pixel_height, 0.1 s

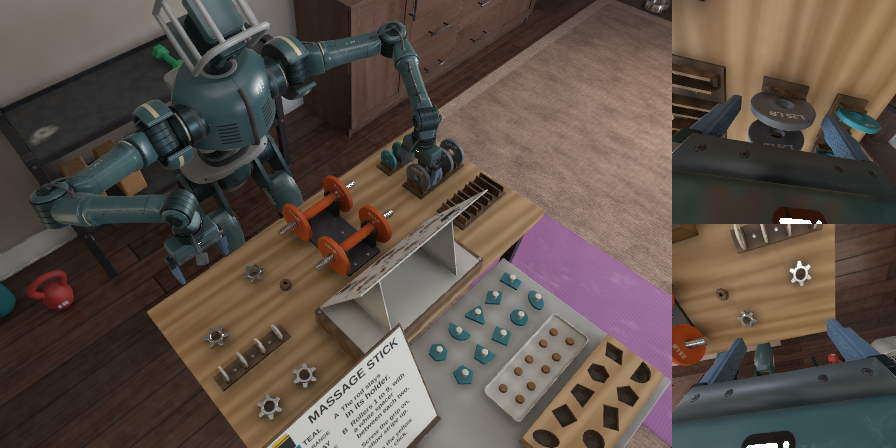R -341 968 631, -1 100 1, -74 0 -67, 110. L 228 1130 1068, 0 100 0, -67 0 74, 110. Base. Camera 1216, -2 79 61, 100 3 0

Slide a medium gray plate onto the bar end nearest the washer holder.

R202263248 L416176061500500500500 B500500500
